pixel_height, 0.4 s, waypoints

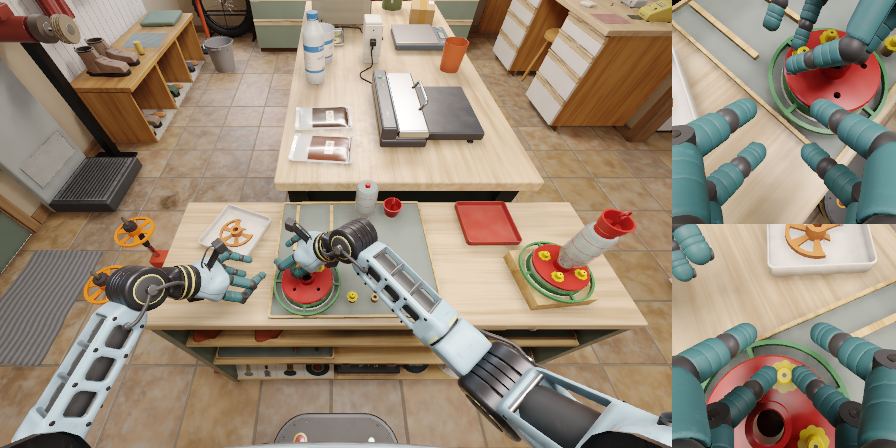R -108 592 352, -63 73 28, 40 0 92, 36, tips 19 -26 131, 19 26 131, -19 13 132, -19 -12 132. L -188 573 297, 53 71 47, 68 -2 -74, 36, tips 19 26 131, 19 -26 131, -19 -21 131, -19 21 131. Base. Head 0 53. Camera 685, 0 80 60, 100 0 0

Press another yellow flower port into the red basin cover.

R290257089500500500501t500500500i500500500m500487495r500513495 L249273112500500500501i500500500m500500500r500501500 B500500500
